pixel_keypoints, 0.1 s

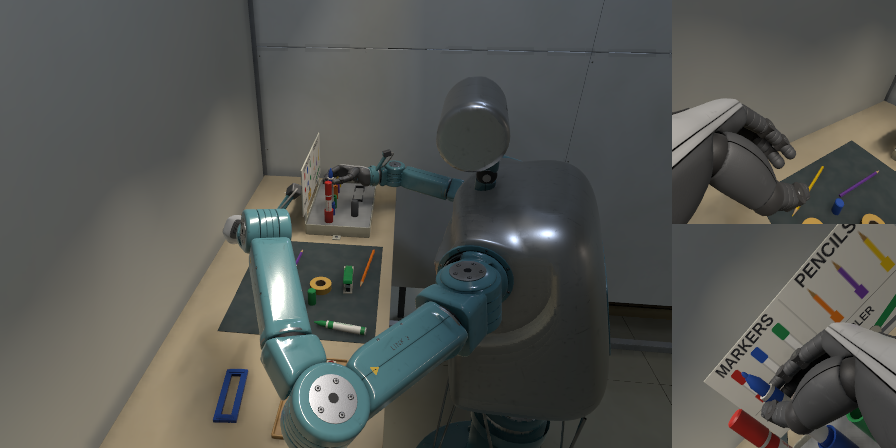R -14 -133 1499, -61 37 -71, -80 -28 53, 12, tips 15 31 124, 21 58 126, 5 59 125. L -144 31 960, 28 28 92, 92 19 -34, 29, tips 15 -25 124, 21 -69 126, 4 -69 125. Base. Camera 776, -1 -87 -50

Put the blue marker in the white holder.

R517423505497442508492440504t502518494i499487495m500494497 Lt500500500m500501500 B500500500
